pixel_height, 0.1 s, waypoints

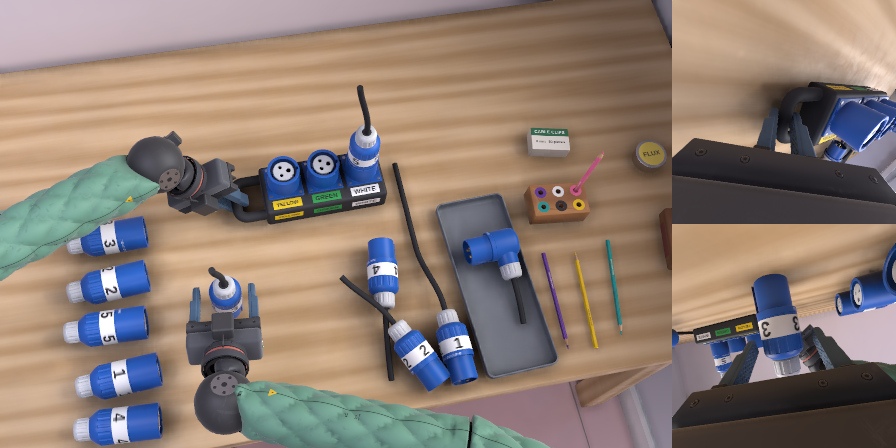R -110 1265 425, -9 42 91, -100 1 -10, 76. L -104 1319 613, 54 84 10, 82 -55 17, 17. Camera 1346, 5 92 40, 100 -5 0

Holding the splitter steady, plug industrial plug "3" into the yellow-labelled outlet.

R223294080514527500500 L235201026501500501483
